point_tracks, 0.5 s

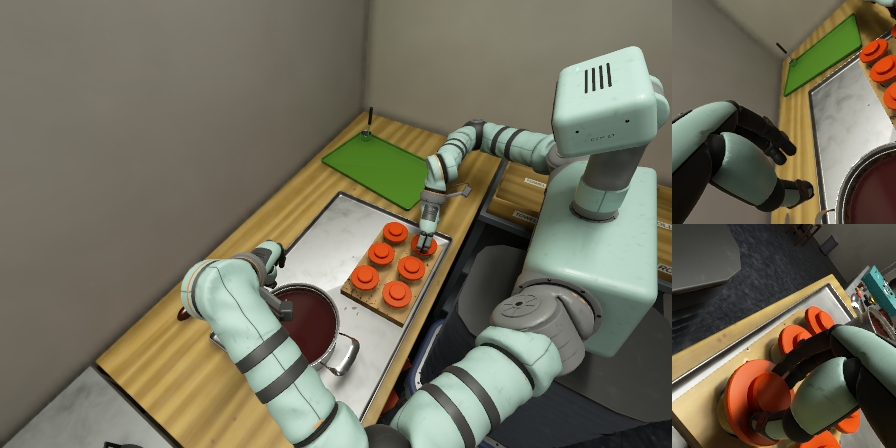R 241 49 867, 2 65 76, -38 70 -60, 33, tips 12 13 104, 18 59 105, 3 58 105. L -112 91 596, 1 51 86, -17 85 -50, 27, tips 12 -19 105, 17 -58 105, 4 -59 105. Base. Camera 772, -2 -65 -76
0: (432.9, 211.0, 0.776)
1: (425.8, 234.0, 0.883)
2: (421.5, 248.5, 0.851)
3: (0.012, 0.013, 0.104)
4: (0.018, 0.059, 0.105)
5: (0.003, 0.058, 0.105)
10: (261.8, 242.6, 0.493)
11: (271.7, 283.6, 0.584)
12: (278.4, 260.5, 0.608)
13: (0.012, -0.019, 0.105)
14: (0.017, -0.058, 0.105)
15: (0.004, -0.059, 0.105)
base: (0.000, 0.000, 0.000)

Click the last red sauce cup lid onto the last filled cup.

0: (435.3, 204.4, 0.760)
1: (427.1, 230.8, 0.862)
2: (424.1, 241.2, 0.839)
3: (0.014, 0.029, 0.102)
4: (0.017, 0.050, 0.103)
5: (0.003, 0.053, 0.103)
10: (261.7, 241.9, 0.492)
11: (271.6, 283.0, 0.584)
12: (278.2, 260.1, 0.607)
13: (0.012, -0.020, 0.105)
